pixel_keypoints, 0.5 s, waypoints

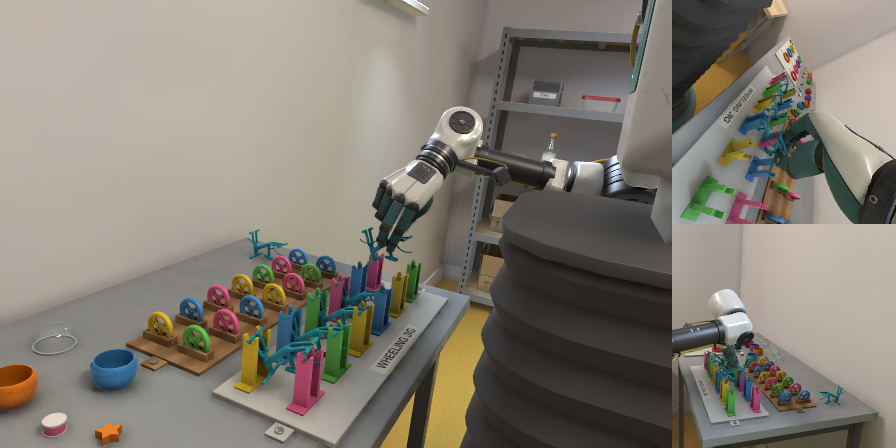R 87 29 822, -44 84 31, -44 10 -89, 2, tips 15 38 124, 23 54 125, 7 55 125, -10 43 56, -22 41 51. Base. Camera 359, 10 -96 -26

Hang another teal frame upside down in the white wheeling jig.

R589464516551553509547556514t501510497i499497499m499494498r500500500l500501500 B500500500
